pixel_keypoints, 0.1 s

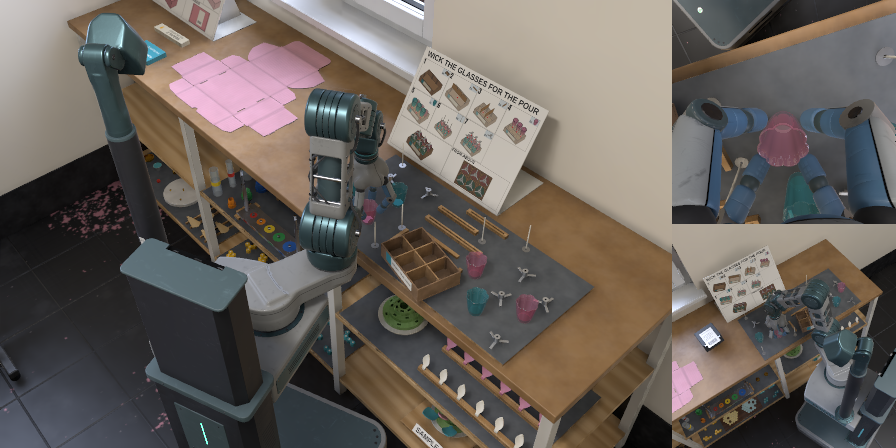R 80 -49 1924, 4 71 70, 35 -67 65, 51, tips 0 -35 157, 35 0 157, 0 35 157, -34 0 157. Base. Camera 1385, -4 -71 -70

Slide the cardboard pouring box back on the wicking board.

R529417500526482501534458499t500504500i496500500m500496500r505500500 B500500500
